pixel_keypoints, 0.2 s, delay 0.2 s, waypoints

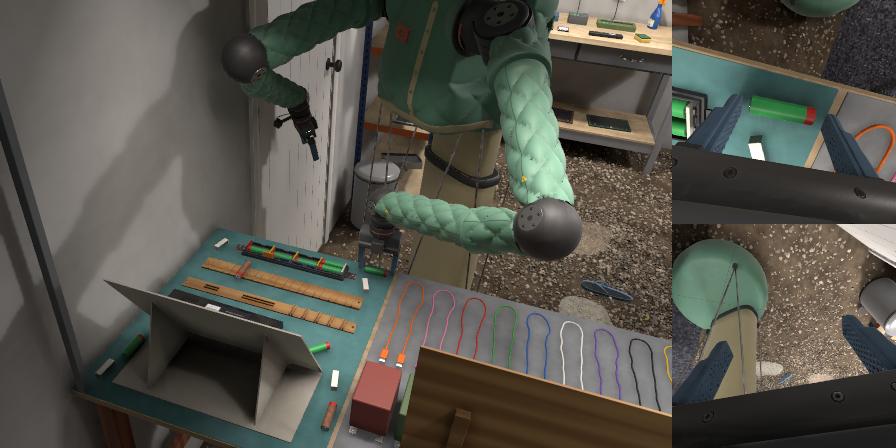R -93 -270 2002, 19 71 68, -36 -59 72, 110. L 115 120 1563, -5 82 57, 96 21 -21, 80. Base. Camera 1004, 6 -82 -57

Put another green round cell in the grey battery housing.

R466345500 L544511499550567503530559497 B500500500
